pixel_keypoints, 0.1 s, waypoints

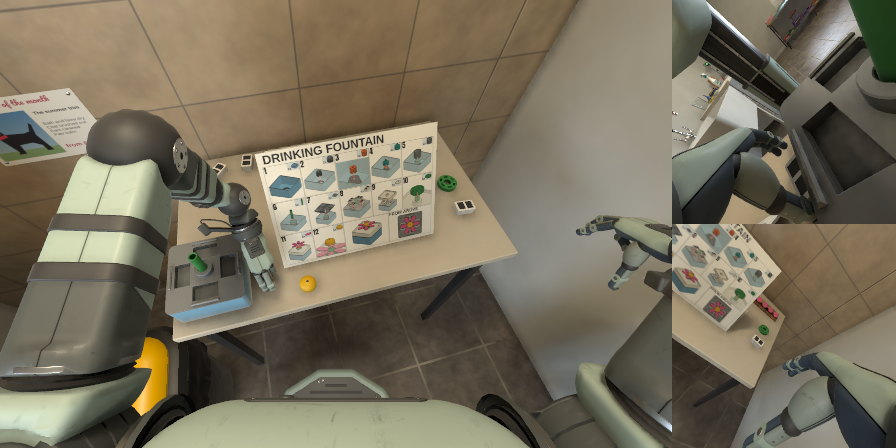R 445 54 487, 0 54 84, 0 -84 54, 81, tips 13 -11 103, 20 89 104, 5 90 105, -8 34 56. L -179 119 705, 1 53 85, -46 -75 47, 72, tips 13 3 105, 20 -81 105, 5 -82 105, -8 -34 55. Base. Head 0 57. Camera 699, 0 -54 -84

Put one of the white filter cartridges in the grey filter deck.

R829486498776588499747508499t500500500i500500500m500500500r500500500 L416544524421552522435601519t500500500i500500500m500500500r500500500 B500500500 E499500
